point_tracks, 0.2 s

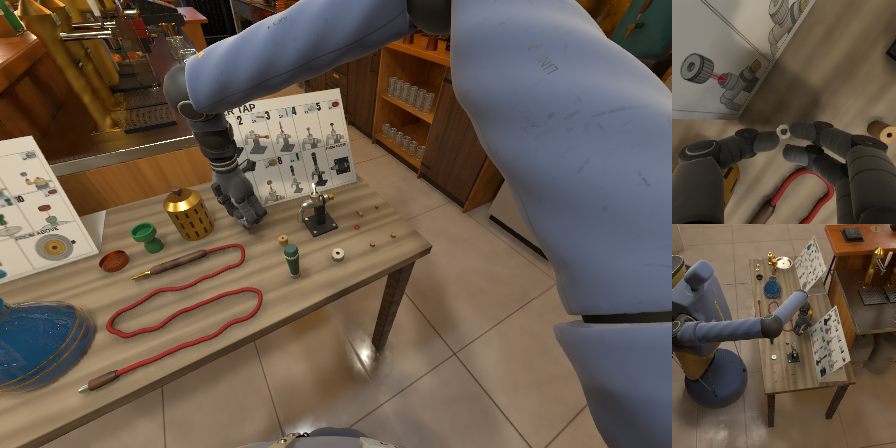R -259 -10 731, 0 70 72, 84 39 -38, 7, tips 0 -17 159, 15 15 160, -15 9 159. Head 2 45. Camera 537, 0 -71 -71
0: (231.8, 185.7, 0.645)
1: (240.6, 217.8, 0.736)
2: (247.2, 221.4, 0.726)
3: (0.000, -0.017, 0.159)
4: (0.015, 0.015, 0.160)
5: (-0.015, 0.009, 0.159)
head: (0.038, 0.781)

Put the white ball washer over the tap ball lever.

0: (229.1, 171.5, 0.611)
1: (238.6, 206.2, 0.703)
2: (243.8, 209.2, 0.696)
3: (0.000, -0.015, 0.158)
4: (0.015, 0.012, 0.159)
